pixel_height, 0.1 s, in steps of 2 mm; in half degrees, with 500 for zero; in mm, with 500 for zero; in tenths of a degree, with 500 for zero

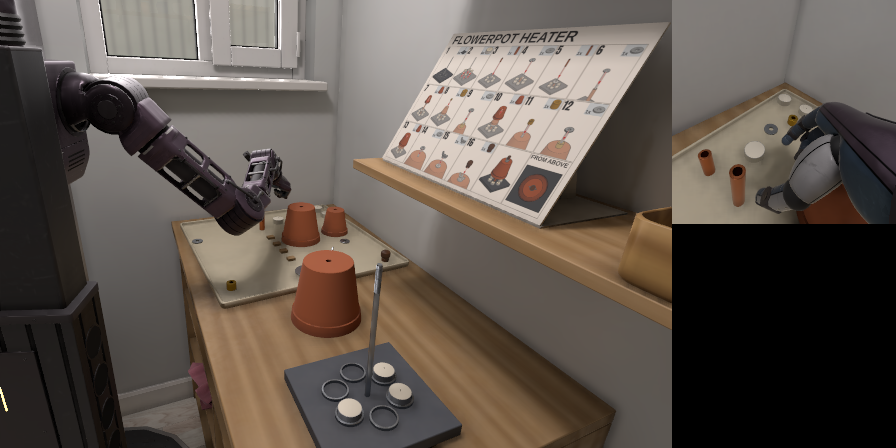R -184 411 1256, -34 87 35, 70 -1 71, 35, tips 12 7 104, 13 72 105, 5 37 62, -8 34 55, -18 33 50. Base. Camera 1319, 2 37 93, 100 -5 0

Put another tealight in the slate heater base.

R269196449504508504499t500499500i500499500m500500500r500500500l501500499 B500500500
